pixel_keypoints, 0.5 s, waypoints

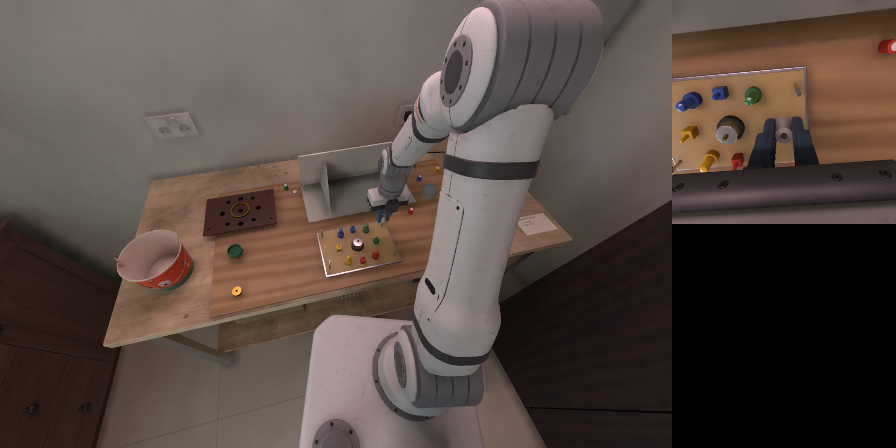R 149 -20 775, 1 58 81, 97 -19 13, 16. Base. Head 5 54. Camera 1543, 0 -59 -81

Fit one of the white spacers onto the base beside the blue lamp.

R491453476489493480496491478 B500500500 E500500
